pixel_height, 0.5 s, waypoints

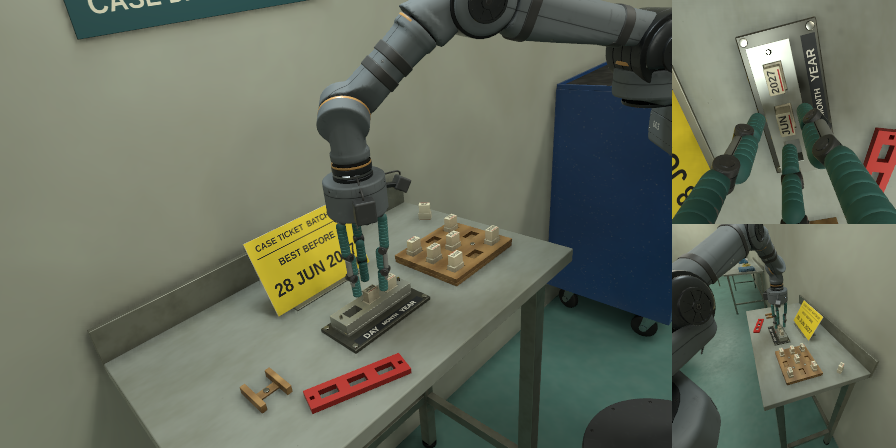R -11 460 714, 0 100 0, 94 0 -33, 39. Base. Camera 529, -6 43 90, 99 15 0

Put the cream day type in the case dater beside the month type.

R395225087500550500510 B500500500
